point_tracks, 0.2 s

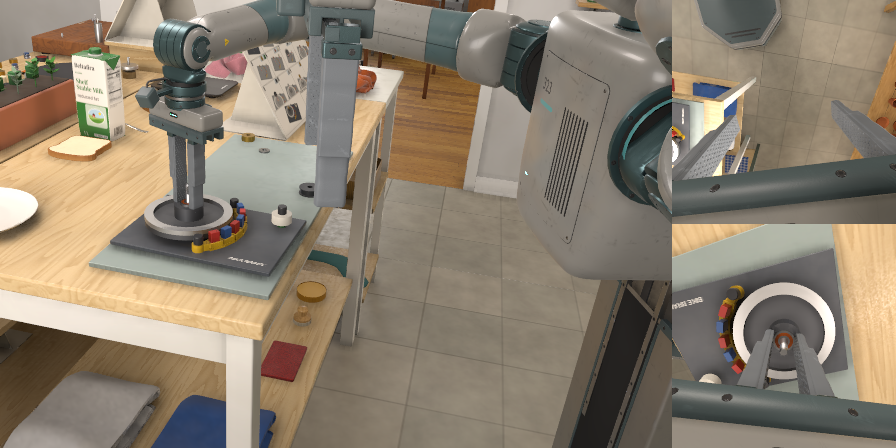R -254 -46 1133, -7 89 45, -79 -32 52, 29. L -11 -58 581, -7 89 45, 9 46 -88, 128. Base. Camera 565, 7 -89 -45
0: (184.9, 129.7, 1.079)
1: (196.9, 200.7, 1.121)
2: (177.8, 192.1, 1.146)
10: (332.0, 17.2, 0.527)
11: (330.0, 192.5, 0.516)
12: (316.7, 129.7, 0.646)
base: (0.000, 0.000, 0.000)

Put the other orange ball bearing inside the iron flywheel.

0: (184.9, 130.2, 1.080)
1: (202.5, 203.5, 1.114)
2: (172.7, 190.2, 1.154)
10: (331.8, 17.2, 0.527)
11: (329.8, 192.5, 0.516)
12: (316.6, 129.6, 0.647)
